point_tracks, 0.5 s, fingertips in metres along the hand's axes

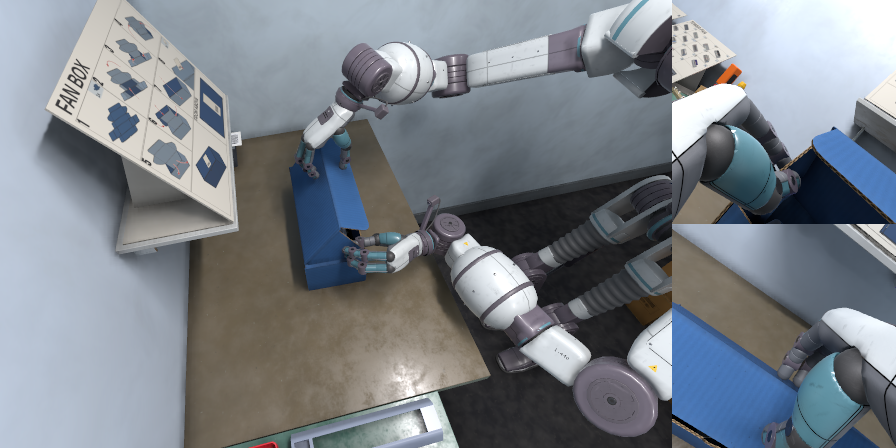R -20 -146 896, 9 61 79, -96 26 -9, 55, tips 21 21 153, 30 95 154, 6 97 154. L 37 59 830, -98 -6 20, 20 -55 81, 0, tips 27 -50 151, 27 -70 155, 6 -65 152. Base. Camera 846, -3 -61 -79
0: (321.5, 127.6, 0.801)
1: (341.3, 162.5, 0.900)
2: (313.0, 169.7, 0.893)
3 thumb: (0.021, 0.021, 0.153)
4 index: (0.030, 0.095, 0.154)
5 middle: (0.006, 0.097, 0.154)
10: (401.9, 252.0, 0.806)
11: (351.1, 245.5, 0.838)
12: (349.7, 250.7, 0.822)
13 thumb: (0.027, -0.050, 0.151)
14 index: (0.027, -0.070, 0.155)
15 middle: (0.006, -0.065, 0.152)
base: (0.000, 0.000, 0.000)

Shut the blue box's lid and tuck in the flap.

0: (336.4, 130.3, 0.819)
1: (333.4, 169.6, 0.913)
2: (318.5, 169.6, 0.899)
3 thumb: (0.022, 0.037, 0.152)
4 index: (0.030, 0.081, 0.153)
5 middle: (0.006, 0.085, 0.154)
10: (402.0, 252.9, 0.807)
11: (351.6, 245.9, 0.841)
12: (350.1, 251.0, 0.825)
13 thumb: (0.026, -0.079, 0.136)
14 index: (0.029, -0.044, 0.143)
15 middle: (0.006, -0.062, 0.151)
